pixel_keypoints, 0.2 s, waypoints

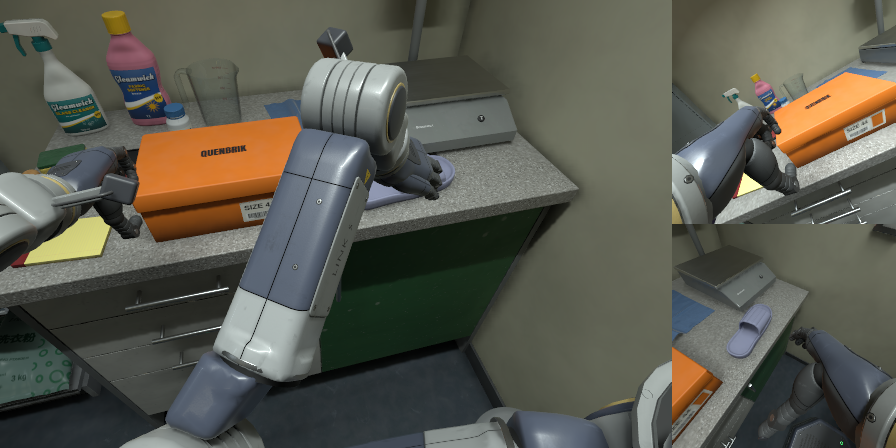R 53 -56 514, -29 35 89, 91 -20 37, 96, tips 15 -28 114, 21 121 115, 4 121 116, -13 122 112, -28 117 92. L -280 -32 510, 9 33 94, 23 91 -34, 33, tips 16 -13 111, 15 -79 110, 6 -44 75, -10 -40 67, -21 -39 60. Camera 522, 0 -70 -72

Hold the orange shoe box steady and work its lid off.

R560400536482457530551436534t500501500i500499500m500499500r500500500l500501499 L249419510315488523312440509t499498498i500501500m500500500r500500500l500500500
